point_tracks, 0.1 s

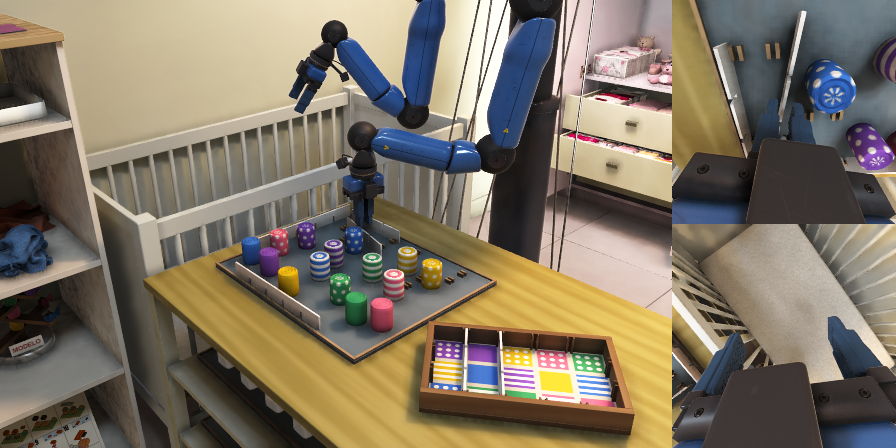R -114 -363 1928, -49 77 40, -21 -55 80, 94. L 71 -11 1682, 3 90 43, -90 21 -38, 15. Base. Camera 1555, -3 -90 -43
0: (315.9, 64.9, 1.880)
1: (299.5, 108.2, 1.882)
2: (293.2, 92.6, 1.974)
10: (362.2, 175.4, 1.630)
11: (356.7, 220.3, 1.675)
12: (368.7, 217.4, 1.688)
base: (0.000, 0.000, 0.000)

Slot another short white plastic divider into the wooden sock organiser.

0: (315.8, 65.0, 1.879)
1: (299.5, 108.2, 1.882)
2: (293.1, 92.6, 1.974)
10: (362.3, 176.0, 1.630)
11: (356.7, 220.8, 1.676)
12: (368.7, 218.0, 1.689)
